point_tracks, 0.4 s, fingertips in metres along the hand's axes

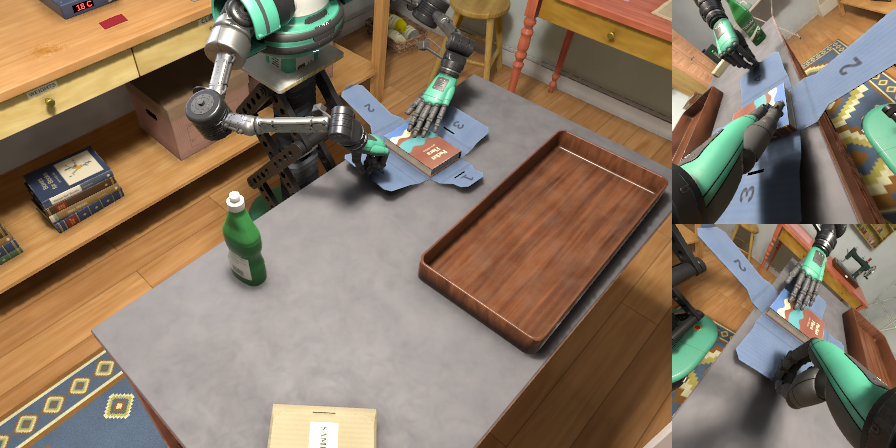R 73 -138 1424, -4 69 72, 77 -44 47, 0, tips 15 41 122, 23 53 123, 6 54 122, -10 40 63, -21 39 57. L 268 -301 1620, 0 68 73, 57 -60 56, 30, tips 55 -104 75, 27 -143 97, 4 -154 101, -17 -144 98, -40 -123 85. Base. Camera 1967, 0 -67 -74
0: (367.8, 130.4, 1.338)
1: (360.8, 170.1, 1.420)
2: (366.7, 167.1, 1.429)
3 thumb: (0.015, 0.041, 0.122)
4 index: (0.023, 0.053, 0.123)
5 middle: (0.006, 0.054, 0.122)
6 ring: (-0.010, 0.040, 0.063)
7 little: (-0.021, 0.039, 0.057)
10: (433.1, 83.4, 1.532)
11: (431.8, 114.9, 1.634)
12: (423.5, 123.5, 1.606)
13 thumb: (0.055, -0.104, 0.075)
14 index: (0.027, -0.143, 0.097)
15 middle: (0.004, -0.154, 0.101)
16 ring: (-0.017, -0.144, 0.098)
17 little: (-0.040, -0.123, 0.085)
base: (0.000, 0.000, 0.000)

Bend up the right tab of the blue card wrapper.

0: (372.3, 128.5, 1.347)
1: (360.8, 170.5, 1.422)
2: (374.2, 163.6, 1.444)
3 thumb: (0.015, 0.024, 0.125)
4 index: (0.024, 0.066, 0.125)
5 middle: (0.006, 0.066, 0.125)
6 ring: (-0.010, 0.040, 0.065)
7 little: (-0.021, 0.039, 0.059)
10: (432.8, 84.0, 1.532)
11: (431.6, 115.1, 1.635)
12: (423.4, 123.9, 1.607)
13 thumb: (0.056, -0.103, 0.074)
15 middle: (0.004, -0.153, 0.102)
16 ring: (-0.018, -0.145, 0.098)
